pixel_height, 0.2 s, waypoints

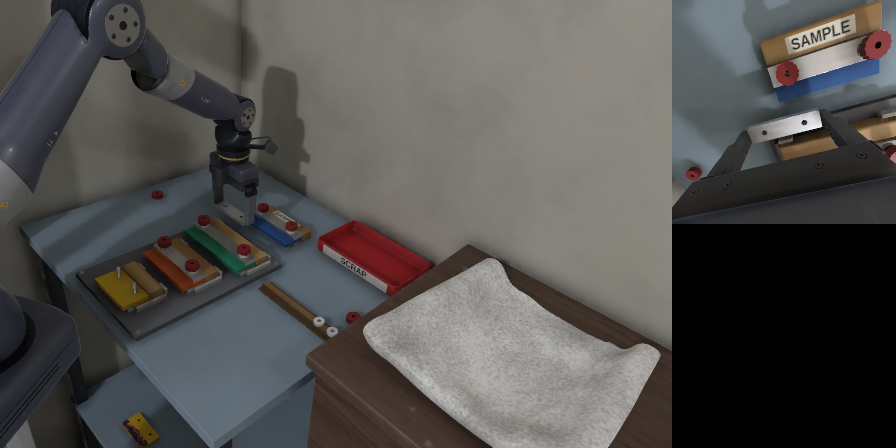R -164 603 982, 0 100 0, 73 0 -69, 99. Camera 652, 6 53 84, 99 -10 0

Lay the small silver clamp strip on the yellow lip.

R220204078500500500490
